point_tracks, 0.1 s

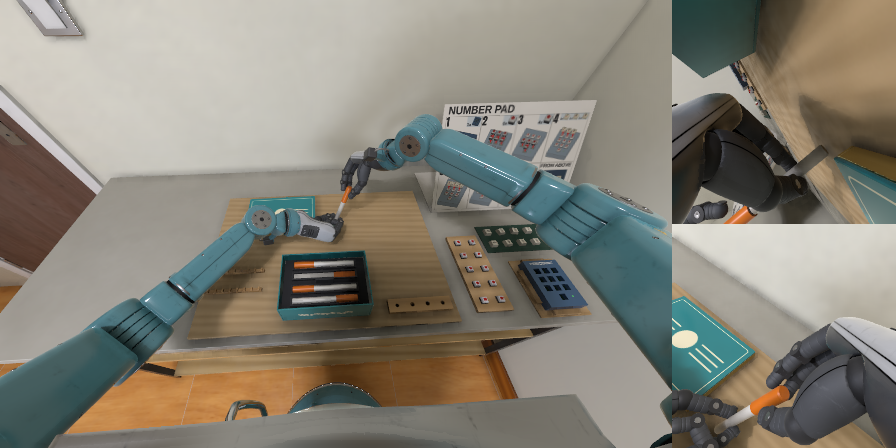R 35 -88 607, -36 73 58, -33 -68 65, 17, tips 15 29 124, 24 62 125, 6 62 125. L 0 -15 655, 45 -39 80, -84 -49 23, 0, tips 16 -36 124, 17 -57 126, 7 -45 63. Base. Camera 1351, 0 -62 -78
0: (368.9, 146.5, 0.538)
1: (351.0, 193.3, 0.595)
2: (345.7, 184.9, 0.620)
3: (0.015, 0.029, 0.124)
4: (0.024, 0.062, 0.125)
5: (0.006, 0.062, 0.125)
10: (312.4, 236.4, 0.558)
11: (332.1, 215.8, 0.657)
12: (338.1, 219.3, 0.652)
13: (0.016, -0.036, 0.124)
14: (0.017, -0.057, 0.126)
15: (0.007, -0.045, 0.063)
base: (0.000, 0.000, 0.000)

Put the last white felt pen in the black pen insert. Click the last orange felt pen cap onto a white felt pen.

0: (369.2, 145.7, 0.537)
1: (351.3, 192.9, 0.594)
2: (345.8, 184.1, 0.619)
3: (0.016, 0.029, 0.124)
4: (0.024, 0.064, 0.126)
5: (0.006, 0.064, 0.125)
10: (312.5, 236.4, 0.558)
11: (332.1, 215.9, 0.657)
12: (338.1, 219.4, 0.652)
13: (0.017, -0.047, 0.121)
14: (0.018, -0.045, 0.121)
